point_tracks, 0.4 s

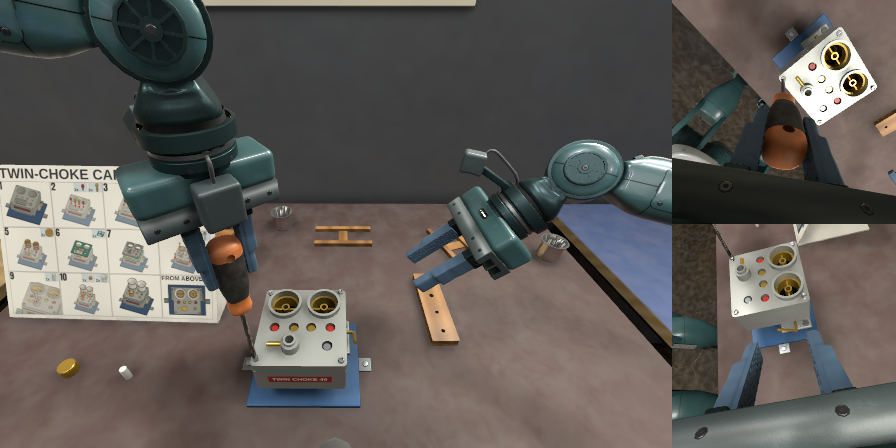R 117 60 420, -72 55 42, 0 -61 79, 43. L -110 44 311, 0 80 60, 80 -36 49, 31. Base. Head 0 37. Camera 520, 0 -80 -60
0: (502.1, 217.8, 0.369)
1: (425.2, 284.1, 0.395)
2: (414.9, 251.0, 0.445)
10: (196.1, 157.3, 0.240)
11: (251.2, 256.0, 0.324)
12: (203.3, 277.4, 0.299)
base: (0.000, 0.000, 0.000)
head: (-0.002, 0.646)

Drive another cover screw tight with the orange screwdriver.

0: (502.2, 217.8, 0.369)
1: (425.3, 284.1, 0.395)
2: (415.0, 250.9, 0.445)
10: (199.0, 165.6, 0.244)
11: (239.1, 266.9, 0.321)
12: (220.7, 275.6, 0.311)
